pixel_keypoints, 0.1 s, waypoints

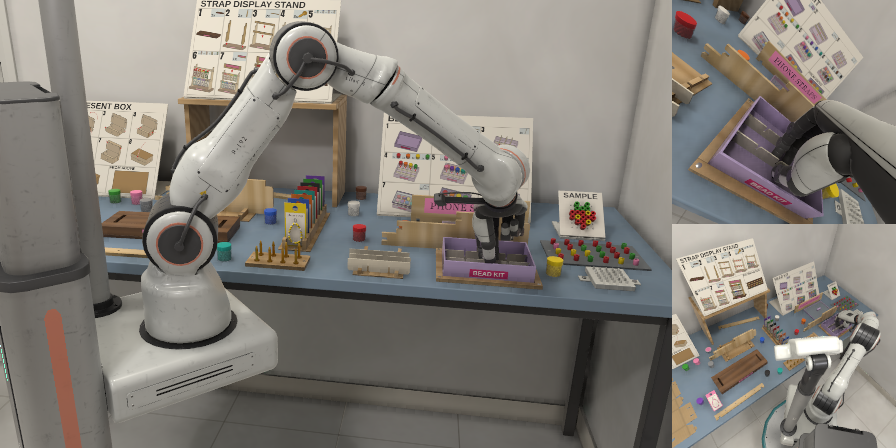R 336 80 1312, 13 90 42, 19 -44 88, 8, tips 21 52 176, 34 81 178, 9 81 178, -14 60 81, -31 58 74. Base. Camera 543, 1 -94 -34

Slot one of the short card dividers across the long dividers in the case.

R650479500651558498651547502t500500500i500501500m500500500r500498507l500499505 B501500500
